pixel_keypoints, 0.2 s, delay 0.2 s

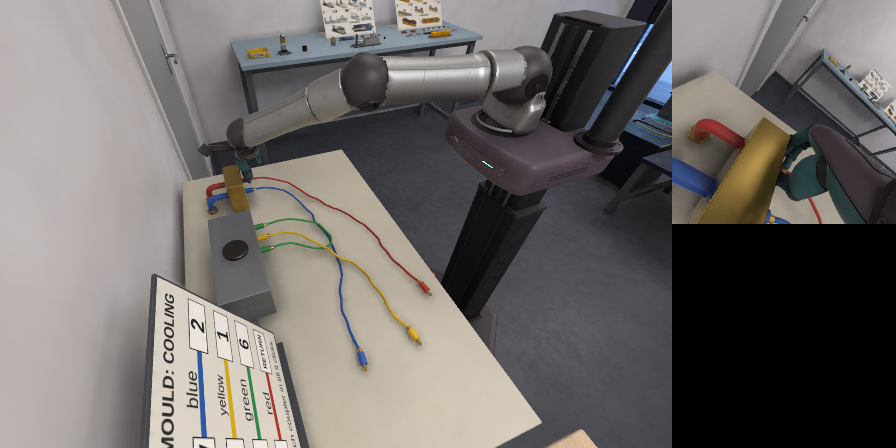R -283 -150 995, 2 71 71, -32 -66 67, 7, tips 16 37 123, 24 60 125, 7 58 124, -10 43 56, -22 42 51. Base. Camera 648, -1 -71 -70

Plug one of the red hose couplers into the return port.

R402380498413435495411425502t498491501i500506500m500509501r500498506l501498507 B500500499
